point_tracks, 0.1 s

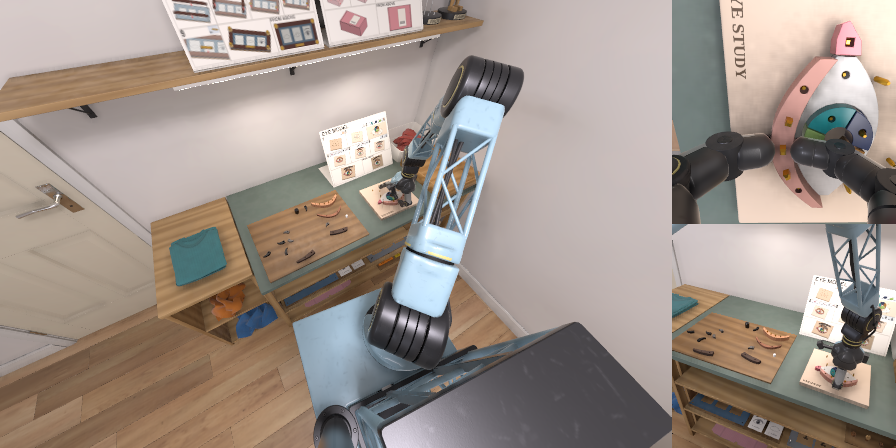R 319 -122 1158, -2 57 82, -44 -74 51, 11, tips 0 -19 159, 30 115 164, 0 15 161, -30 117 163. Camera 904, 0 -59 -81
0: (403.0, 182.8, 1.060)
1: (398.5, 201.6, 1.150)
2: (395.0, 197.4, 1.166)
3: (0.000, -0.019, 0.159)
4: (0.030, 0.115, 0.164)
5: (0.000, 0.015, 0.161)
6: (-0.030, 0.117, 0.163)

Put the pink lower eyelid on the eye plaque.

0: (402.9, 182.9, 1.061)
1: (397.8, 200.9, 1.154)
2: (395.6, 198.3, 1.164)
3: (0.000, -0.013, 0.155)
4: (0.030, 0.118, 0.163)
5: (0.000, 0.005, 0.155)
6: (-0.030, 0.118, 0.162)
